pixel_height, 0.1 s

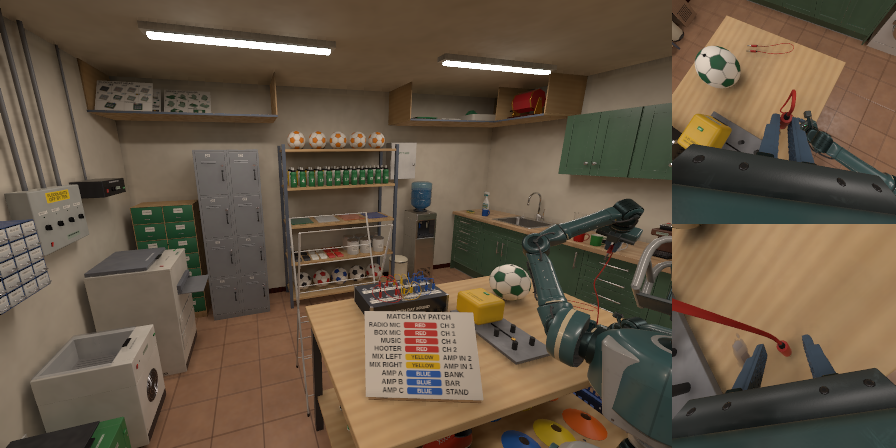R 1120 810 1074, -5 79 61, 94 24 -23, 50. L 1081 365 1051, 34 82 46, 55 22 -81, 13. Base. Camera 862, 0 23 97, 100 1 0

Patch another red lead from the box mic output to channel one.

R592341050500500500500 L611247498500500500487 B500500500
